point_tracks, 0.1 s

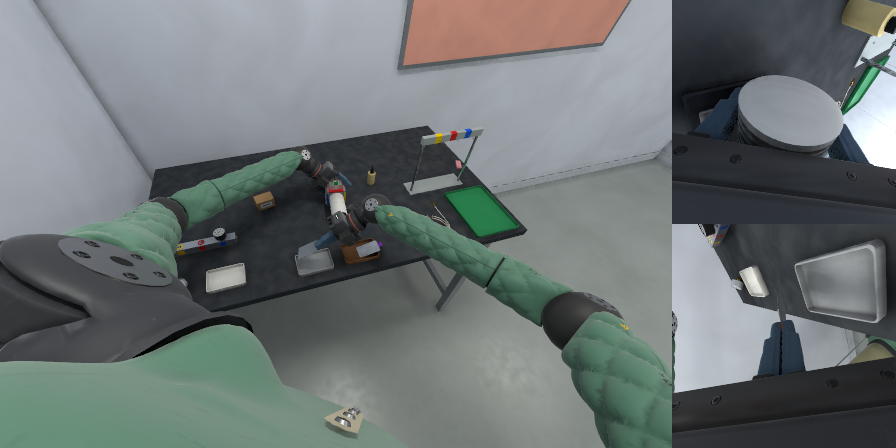R -52 65 861, -81 52 28, 56 53 64, 0. L 18 -135 1109, 72 50 49, 70 -54 -48, 79. Camera 803, 0 -65 -76
0: (350.2, 223.8, 0.828)
1: (316.5, 242.2, 0.855)
2: (320.3, 245.3, 0.868)
10: (317.1, 171.7, 1.050)
11: (348.5, 181.8, 1.085)
12: (331.0, 196.5, 1.133)

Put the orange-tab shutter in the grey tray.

0: (350.1, 223.6, 0.827)
1: (316.4, 242.0, 0.855)
2: (320.4, 245.1, 0.868)
10: (316.9, 172.1, 1.052)
11: (348.2, 182.1, 1.087)
12: (330.6, 196.9, 1.135)
